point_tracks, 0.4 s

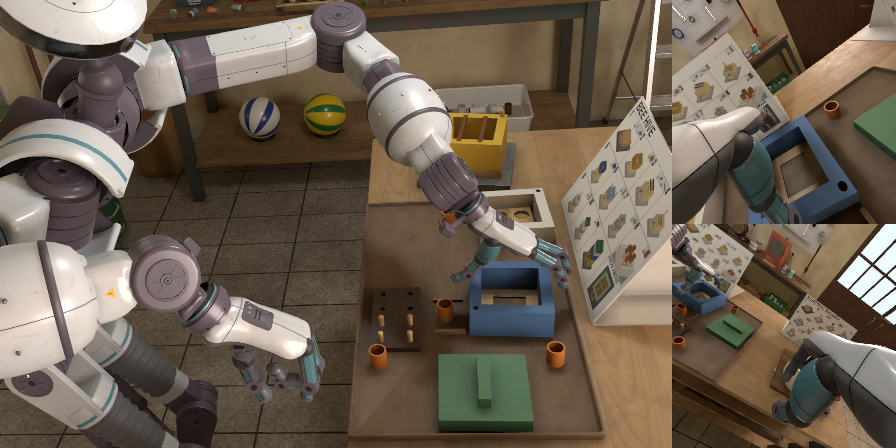R -68 223 1050, 9 82 57, 99 -3 -13, 21, tips 21 29 153, 23 86 155, 9 55 93. L 333 117 1506, 9 81 57, -99 -1 17, 119, tips 21 40 133, 29 -157 133, 6 -157 134. Base. Camera 1054, -10 -82 -57
0: (271.6, 322.8, 0.982)
1: (269.1, 389.6, 1.052)
2: (299.0, 389.6, 1.047)
3: (0.021, 0.029, 0.153)
4: (0.023, 0.086, 0.155)
5: (0.009, 0.055, 0.093)
10: (510.6, 233.5, 1.437)
11: (471.7, 283.1, 1.518)
12: (545.7, 284.7, 1.494)
13: (0.021, 0.040, 0.133)
14: (0.029, -0.157, 0.133)
15: (0.006, -0.157, 0.134)
base: (0.000, 0.000, 0.000)

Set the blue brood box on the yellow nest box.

0: (271.2, 322.7, 0.981)
1: (269.0, 389.5, 1.052)
2: (298.8, 389.5, 1.047)
10: (510.3, 237.7, 1.442)
11: (471.8, 287.1, 1.523)
12: (545.5, 288.5, 1.499)
13: (0.022, 0.041, 0.132)
14: (0.030, -0.157, 0.133)
15: (0.006, -0.157, 0.135)
